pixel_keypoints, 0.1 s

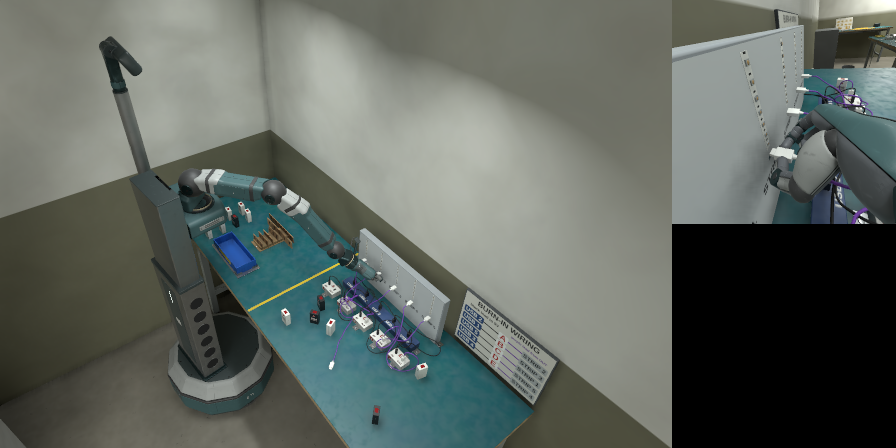R 185 222 2063, 56 28 78, 53 60 -60, 4, tips 15 34 107, 18 59 109, 6 45 61. Base. Camera 1617, 1 -76 -65

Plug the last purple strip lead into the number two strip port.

R528565502542572500543574504t506525483i506474480m500500500 B500500500
